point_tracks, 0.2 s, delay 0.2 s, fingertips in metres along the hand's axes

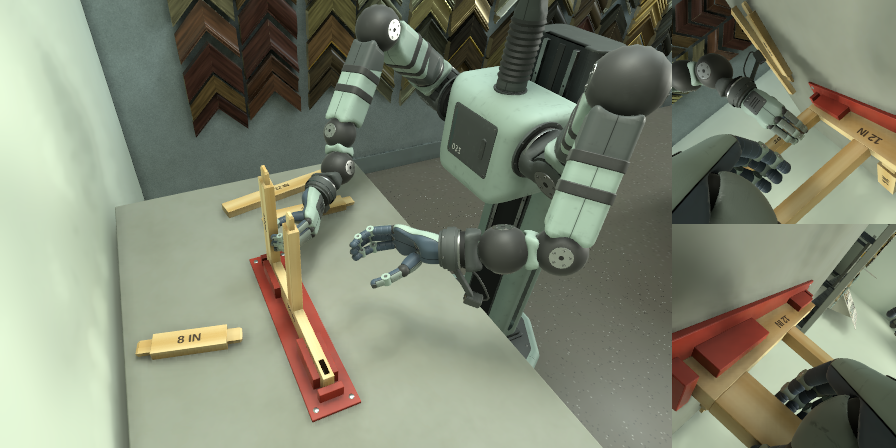R -114 25 830, -90 41 -14, 39 61 -69, 36, tips 12 14 105, 17 63 106, 3 63 106, -11 62 102. L 49 68 686, -89 44 -13, 38 56 -74, 57, tips 12 -4 104, 17 -74 105, 4 -74 105, -10 -74 102. Base. Camera 637, 1 -78 -63
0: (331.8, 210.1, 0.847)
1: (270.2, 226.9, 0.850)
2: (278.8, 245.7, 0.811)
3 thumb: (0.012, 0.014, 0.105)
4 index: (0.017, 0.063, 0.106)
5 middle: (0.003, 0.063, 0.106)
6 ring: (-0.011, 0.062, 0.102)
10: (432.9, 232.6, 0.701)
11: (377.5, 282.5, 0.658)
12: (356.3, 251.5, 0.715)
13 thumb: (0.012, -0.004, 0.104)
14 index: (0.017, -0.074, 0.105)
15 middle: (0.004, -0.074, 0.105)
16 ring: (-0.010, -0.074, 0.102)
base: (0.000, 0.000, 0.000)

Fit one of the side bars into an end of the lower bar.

0: (337.9, 207.6, 0.849)
1: (276.1, 223.7, 0.853)
2: (285.6, 243.6, 0.811)
3 thumb: (0.012, 0.012, 0.104)
4 index: (0.017, 0.066, 0.106)
5 middle: (0.003, 0.066, 0.106)
6 ring: (-0.011, 0.066, 0.102)
10: (432.8, 232.7, 0.702)
11: (377.3, 282.5, 0.658)
12: (356.2, 251.6, 0.715)
13 thumb: (0.013, -0.004, 0.104)
